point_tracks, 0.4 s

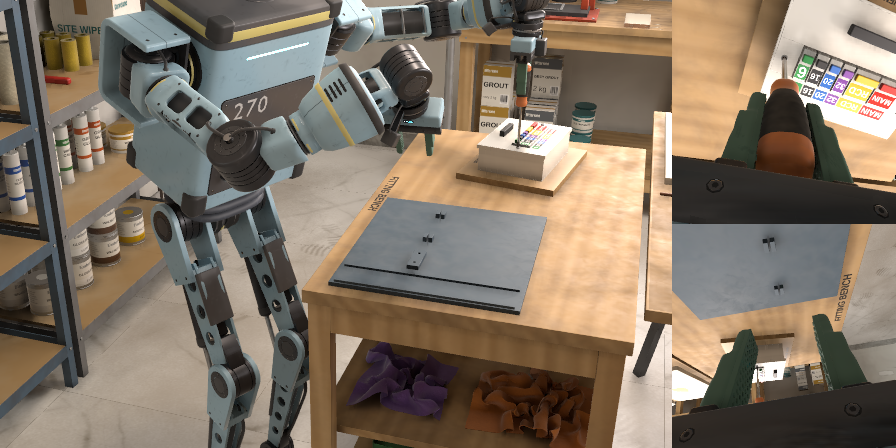R 146 -142 1654, 15 52 84, -97 -10 23, 44. L 428 -314 2052, 2 91 42, 38 -40 84, 29. Base. Camera 1678, -1 -90 -43
0: (409.0, 104.8, 1.553)
1: (431.2, 147.3, 1.646)
2: (396.9, 144.6, 1.661)
10: (525.5, 33.8, 2.001)
11: (524.0, 83.1, 2.072)
12: (519.8, 88.8, 2.032)
base: (0.000, 0.000, 0.000)

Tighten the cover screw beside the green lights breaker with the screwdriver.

0: (409.3, 104.9, 1.553)
1: (431.5, 147.4, 1.646)
2: (397.1, 144.7, 1.661)
10: (526.6, 32.2, 2.000)
11: (522.9, 83.2, 2.059)
12: (522.2, 85.6, 2.041)
